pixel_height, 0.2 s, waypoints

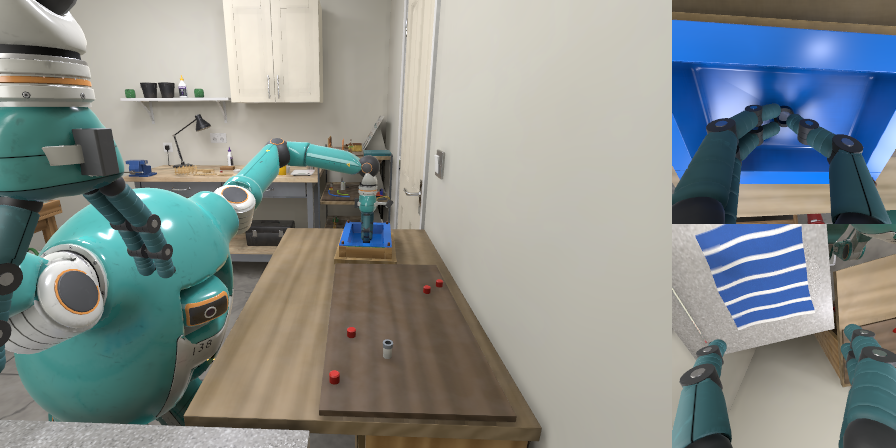R -198 144 260, 0 100 0, 25 0 97, 126, tips 0 -75 146, 12 74 147, -12 74 147. L 101 408 1145, -1 100 -3, -12 -3 -99, 6, tips 0 12 143, 12 -12 145, -12 -12 145. Base. Camera 454, 0 30 95, 100 0 0

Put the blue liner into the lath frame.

R088296311 L366237044500499499494t500484491i500513494m500512495 B500500500
